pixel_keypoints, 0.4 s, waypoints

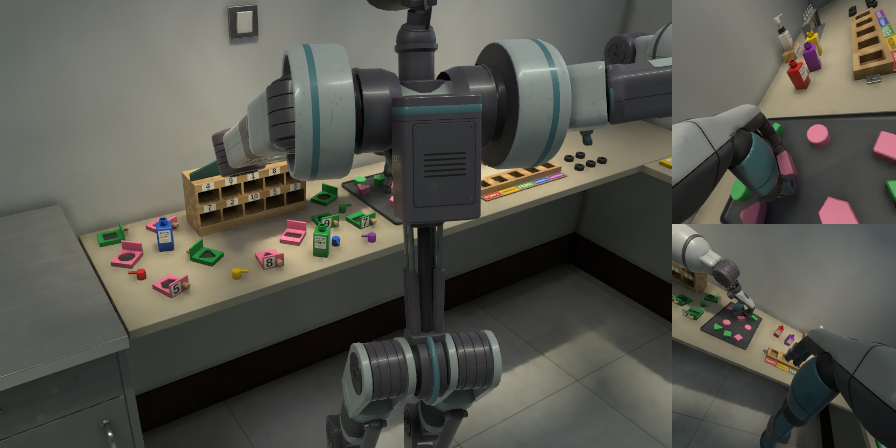R 589 -241 1612, -2 87 48, -39 -45 80, 119, tips 21 -14 152, 30 130 154, 6 130 155. L 172 -128 1996, -2 87 49, -33 45 -83, 22, tips 22 -27 153, 22 -86 154, 9 -53 89. Camera 897, 2 -87 -49

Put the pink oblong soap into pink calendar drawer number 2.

R738289500t500500500i500500500m500500500 L556378495551434498554429492t501481496i502517496m500500493
